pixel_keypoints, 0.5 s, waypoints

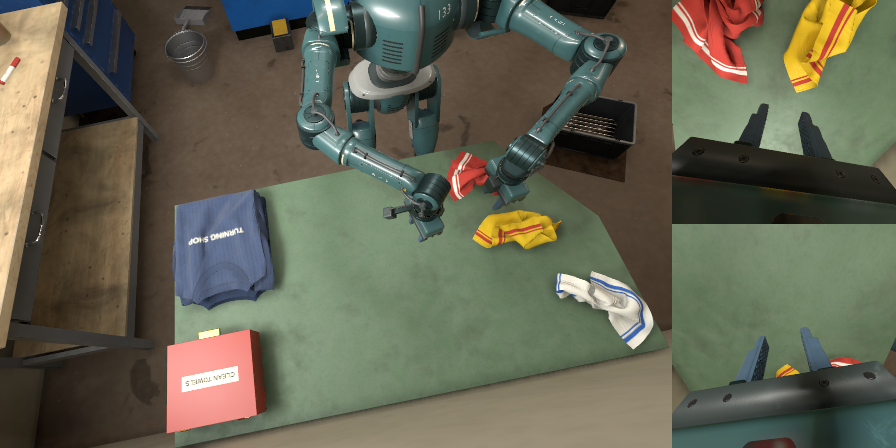R 215 14 901, 8 39 92, -35 -85 39, 44. L 419 -70 917, 9 39 92, 28 87 -39, 42. Base. Camera 1843, -8 -38 -92

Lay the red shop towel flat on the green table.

R607447548608486547589471537 L673361582666410575649390571 B500500500
